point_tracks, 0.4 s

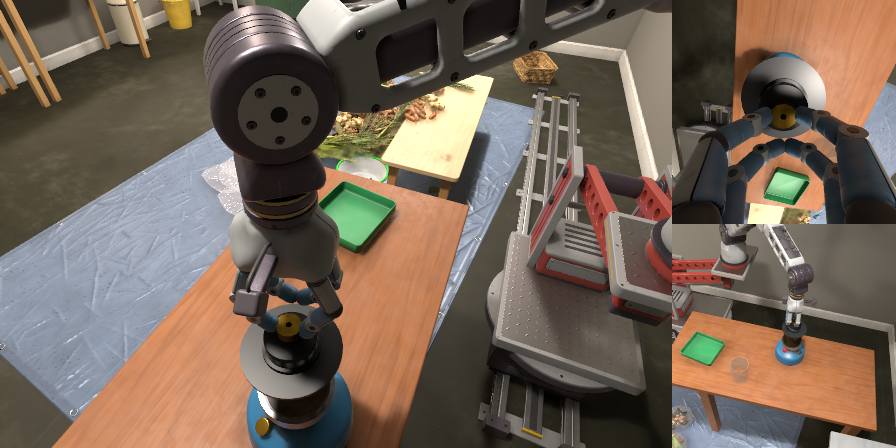R -46 92 424, -1 71 70, -98 -14 13, 20, tips 18 -18 147, 18 18 147, -18 6 143, -18 -6 143. Camera 1337, 1 -72 -69
0: (283.4, 229.8, 0.340)
1: (310.5, 311.1, 0.422)
2: (274.4, 304.8, 0.427)
3: (0.018, -0.018, 0.147)
4: (0.018, 0.018, 0.147)
5: (-0.018, 0.006, 0.143)
6: (-0.018, -0.006, 0.143)

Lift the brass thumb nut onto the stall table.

0: (263.5, 233.8, 0.336)
1: (286.2, 305.1, 0.427)
2: (266.7, 319.1, 0.414)
3: (0.018, -0.004, 0.142)
4: (0.018, -0.001, 0.139)
5: (-0.018, -0.001, 0.139)
6: (-0.018, 0.002, 0.139)
